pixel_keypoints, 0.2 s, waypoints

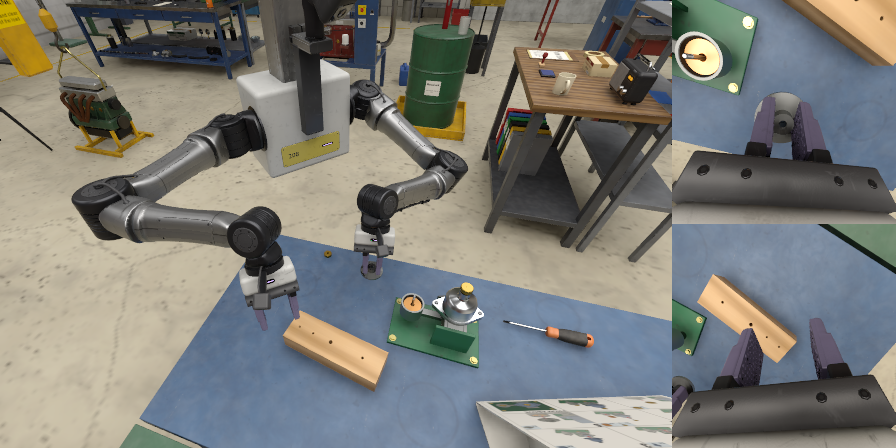R -110 173 599, 17 93 34, -93 26 -24, 51. L 91 108 793, -3 93 37, -99 -8 12, 21. Base. Camera 787, -2 -72 -69

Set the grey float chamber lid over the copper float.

R427550500 L556506473547573471561573474 B500500500
